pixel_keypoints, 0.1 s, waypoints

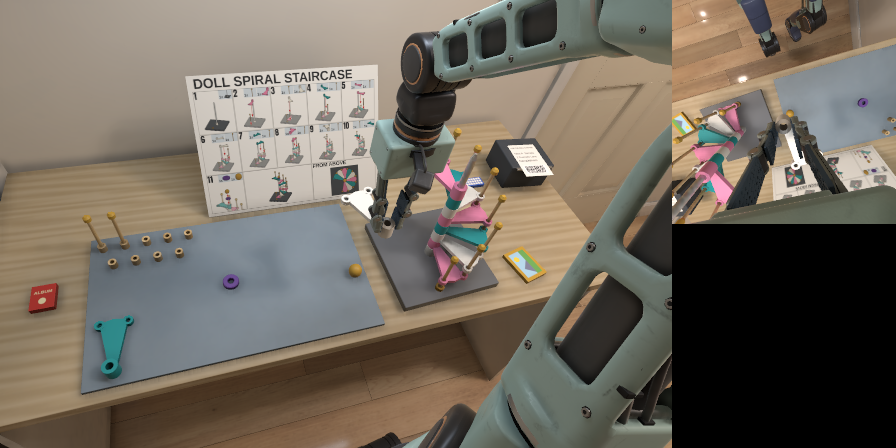R 86 -10 711, -11 63 77, -96 14 -26, 25. Base. Camera 770, 10 -63 -77

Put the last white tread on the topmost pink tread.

R611337480599424483577430483 B500500500
